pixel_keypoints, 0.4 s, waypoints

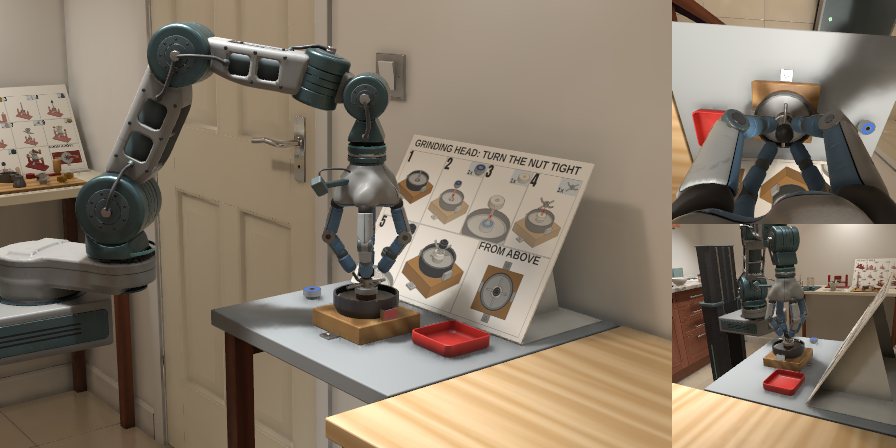R 49 60 1585, 1 97 22, 8 -22 97, 33, tips 0 -26 157, 26 0 157, 0 26 157, -26 0 157. Base. Camera 523, 0 -97 -22

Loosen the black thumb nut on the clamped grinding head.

R530444500515560506543552494t500500500i500500500m500500500r500500500 B500500500
